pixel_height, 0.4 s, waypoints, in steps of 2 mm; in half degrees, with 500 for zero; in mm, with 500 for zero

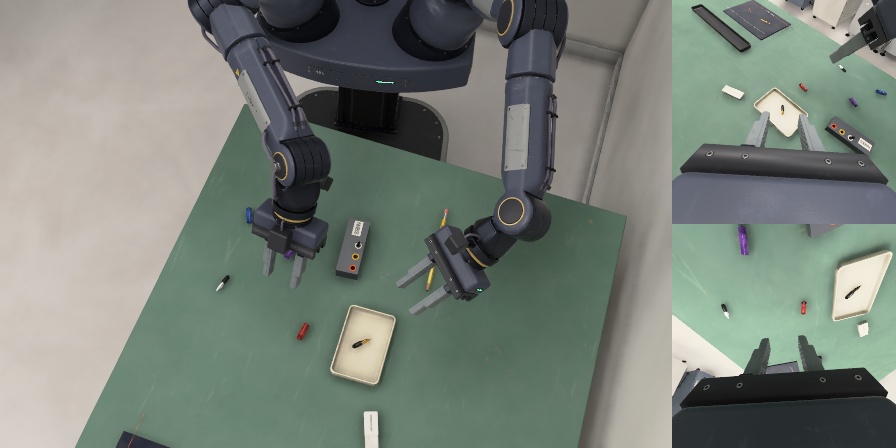R -76 1273 592, -16 90 -41, 89 -5 -46, 40. L 134 1257 548, -70 65 -29, -39 0 92, 40. Camera 2250, 1 88 47, 100 -1 0

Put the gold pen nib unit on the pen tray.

done
